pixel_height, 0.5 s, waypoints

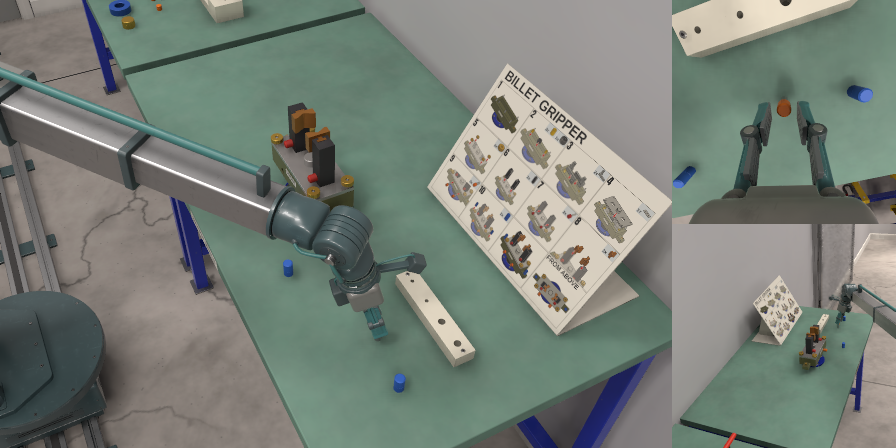R 71 970 693, 25 97 5, 22 0 -98, 30. Base. Camera 1027, 0 73 69, 100 0 0

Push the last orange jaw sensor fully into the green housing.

R376322048500500500479 B500500500
